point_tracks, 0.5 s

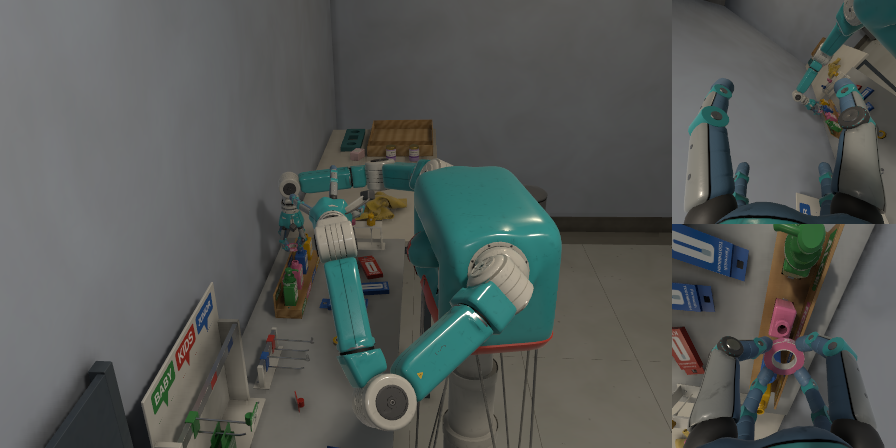R -141 69 2102, 3 90 43, -79 -24 56, 38, tips 0 -26 122, 26 0 122, 0 26 123, -26 0 123. L -17 -45 1345, -8 -36 93, 98 13 13, 126, tips 0 73 123, 73 0 123, 0 -73 123, -73 0 123. Base. Camera 1956, -5 -90 -43
0: (289.9, 211.0, 2.050)
1: (298.7, 246.5, 2.086)
2: (285.4, 241.8, 2.118)
3: (0.000, -0.026, 0.122)
4: (0.026, 0.000, 0.122)
5: (0.000, 0.026, 0.123)
6: (-0.026, 0.000, 0.123)
10: (330.9, 222.2, 1.234)
11: (360.6, 206.3, 1.355)
12: (292.3, 197.1, 1.336)
13: (0.000, 0.073, 0.123)
14: (0.073, 0.000, 0.123)
15: (0.000, -0.073, 0.123)
16: (-0.073, 0.000, 0.123)
base: (0.000, 0.000, 0.000)

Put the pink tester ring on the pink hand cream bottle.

0: (292.0, 224.7, 2.058)
1: (299.0, 259.2, 2.098)
2: (289.2, 255.7, 2.122)
3: (0.000, -0.023, 0.122)
4: (0.023, -0.001, 0.121)
5: (0.000, 0.022, 0.121)
6: (-0.022, -0.001, 0.122)
10: (330.9, 222.2, 1.234)
11: (360.6, 206.4, 1.355)
12: (292.3, 197.1, 1.336)
